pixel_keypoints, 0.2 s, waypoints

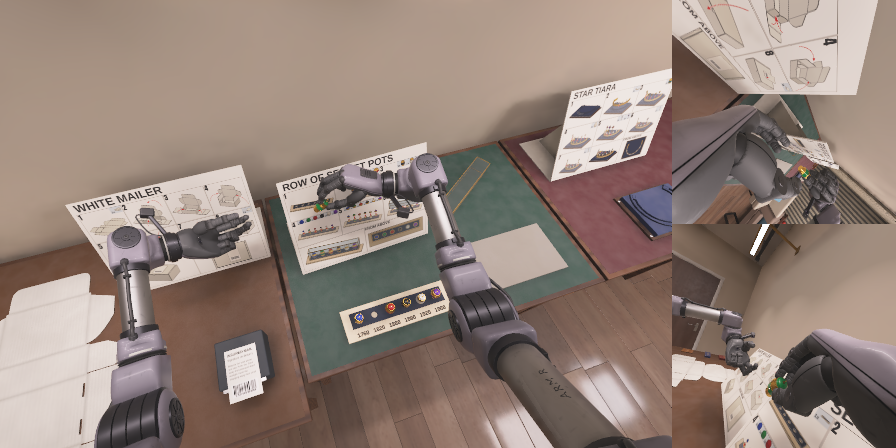R -23 -52 737, -75 47 47, -66 -58 -48, 11, tips 15 34 124, 22 61 125, 5 60 124, -12 43 56, -28 40 51. L -226 -10 715, 91 -41 -6, -14 -16 -98, 44, tips 15 -17 124, 23 -77 125, 5 -77 125, -11 -40 66, -27 -38 60. Base. Head -17 60. Camera 877, 0 -50 -87

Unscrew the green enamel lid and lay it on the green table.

R520407466479450450473442454t502513496i499490497m500494497r500499500l500499500 L369498483407459477420471466t500500500i500499500m500501500r500500499l500500499 B500500500
